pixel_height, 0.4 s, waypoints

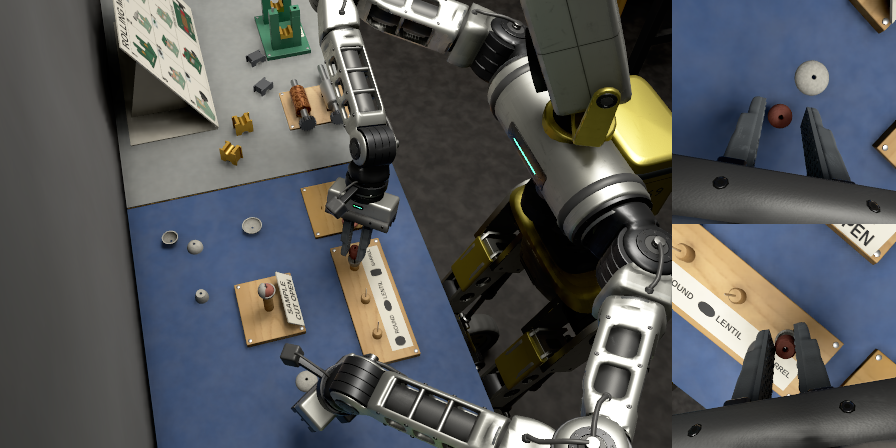R 29 1045 684, -13 94 -32, -92 0 40, 18. L -36 1063 425, -31 91 28, 68 0 73, 31. Base. Camera 1119, 0 82 58, 100 0 0

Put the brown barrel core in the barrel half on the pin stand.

R352255054500499500499 L313396056500501500500 B500500500
